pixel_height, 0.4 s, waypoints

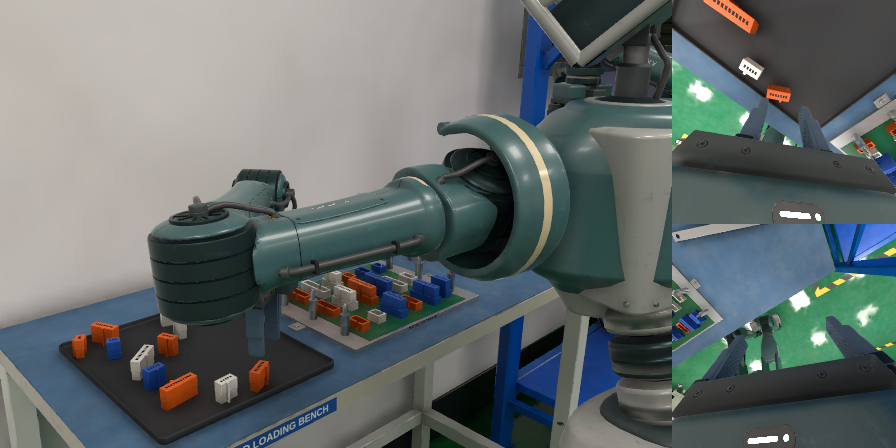R 476 211 1255, 0 100 0, 90 0 43, 110. L -95 409 806, 0 100 1, 31 -1 95, 43. Base. Camera 483, 0 29 96, 100 -1 0

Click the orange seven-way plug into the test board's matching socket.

R575145272 L257344069500498500500
